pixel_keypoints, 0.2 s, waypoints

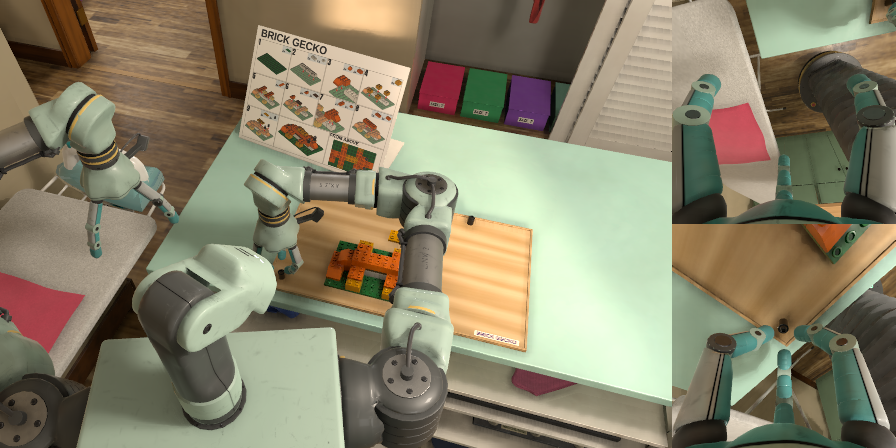R -120 83 1124, -1 65 76, -10 75 -65, 28, tips 0 -22 147, 19 11 147, -19 11 147. L -382 -9 967, -2 65 76, 100 -4 6, 142, tips 0 82 147, 71 -41 147, -71 -41 147. Base. Camera 970, 2 -65 -76

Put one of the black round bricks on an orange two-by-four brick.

R439506506445545507441575503t500500500i500500500m500500500 L272420500 B500500500
